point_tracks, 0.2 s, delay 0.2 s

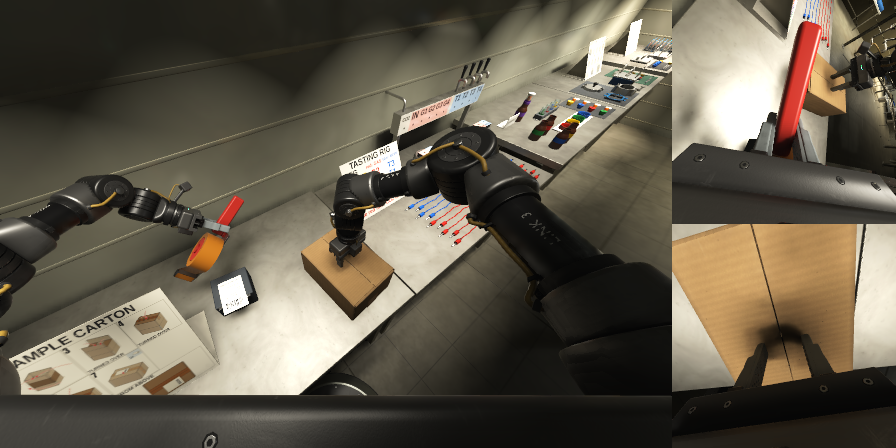R 35 114 745, 0 64 77, 74 -52 43, 48. L -351 11 706, 76 29 58, 55 20 -81, 22. Base. Head 0 50. Camera 785, 0 -64 -77
0: (347.1, 235.6, 0.653)
1: (338.2, 263.3, 0.730)
2: (352.8, 251.4, 0.759)
10: (179.2, 214.8, 0.636)
11: (224.5, 228.1, 0.689)
12: (222.6, 225.3, 0.723)
base: (0.000, 0.000, 0.000)
head: (0.001, 0.873)

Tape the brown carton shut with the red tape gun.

0: (346.9, 236.4, 0.656)
1: (338.0, 264.0, 0.733)
2: (352.6, 252.1, 0.762)
10: (194.3, 223.1, 0.579)
11: (244.1, 226.8, 0.612)
12: (244.3, 225.8, 0.631)
head: (-0.001, 0.873)
